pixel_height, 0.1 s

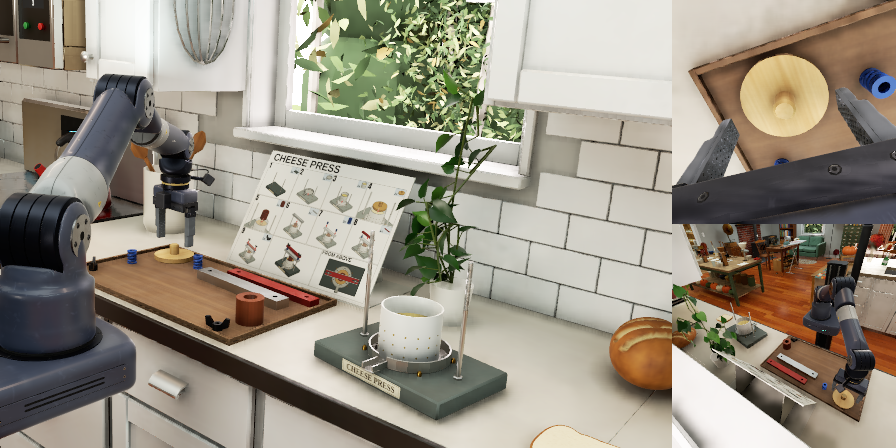R -355 479 1695, 0 100 0, 77 0 -63, 94. Base. Camera 539, 2 24 97, 100 -7 0

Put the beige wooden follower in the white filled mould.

R174243043500500499464 B500500500
